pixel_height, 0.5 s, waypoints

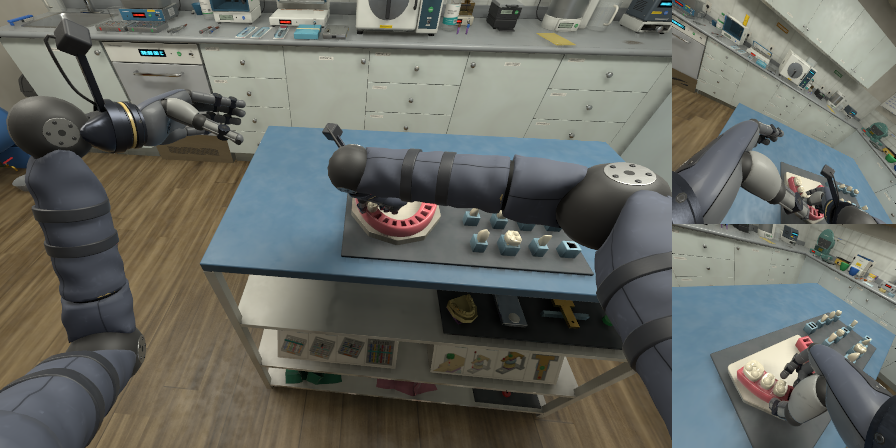R 83 455 496, -14 95 28, 89 0 45, 19, tips 16 23 124, 16 70 126, 7 42 69, -10 41 61, -22 41 54. L -159 234 454, 92 35 17, 20 -5 -98, 96, tips 15 12 123, 21 -106 124, 4 -106 125, -13 -107 122, -28 -104 102. Camera 524, 0 72 69, 100 0 0

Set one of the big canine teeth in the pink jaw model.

R376191107500500500499t499501500i499497499m499501505r500500505l502498505 L236120290
